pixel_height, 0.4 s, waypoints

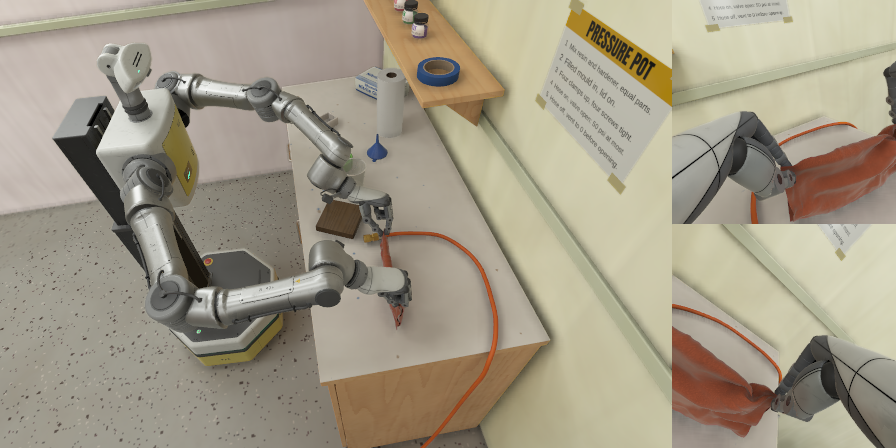R 99 846 475, 29 95 -11, 96 -29 -1, 0, tips 16 37 136, 19 52 135, 7 48 68, -11 47 60. L 79 851 700, 27 87 -41, -96 29 -3, 0, tips 17 -40 134, 18 -56 134, 7 -48 68, -11 -47 60. Camera 984, -5 76 65, 100 7 0

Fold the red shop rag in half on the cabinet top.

R404296151500499494500t503525491i504480491m500501499r500500499 L387226145501499494501t501486496i503513495m500500500r500500501
